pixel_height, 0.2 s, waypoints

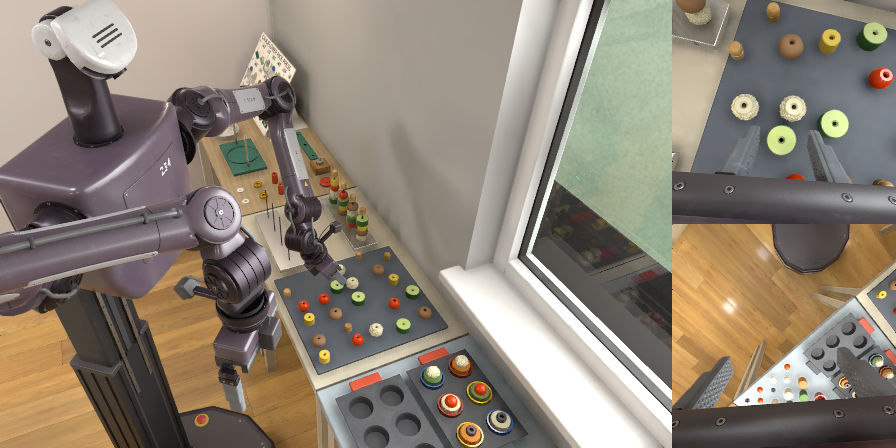R -123 688 477, 0 100 0, 27 0 96, 110. L 1 1091 1067, 43 87 26, 52 -1 -85, 50. Base. Camera 1166, 0 65 76, 100 0 0

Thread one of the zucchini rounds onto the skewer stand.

R253368478 L336273074500500500500 B500500500
